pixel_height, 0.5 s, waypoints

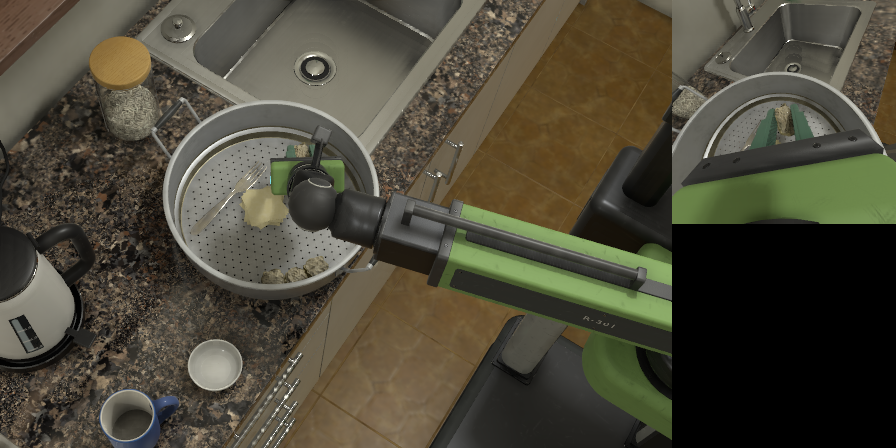R 31 1316 812, -6 67 74, 100 0 7, 25. Camera 1431, 6 89 46, 100 -7 0

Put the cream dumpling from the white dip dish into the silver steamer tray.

R300168063500500500499
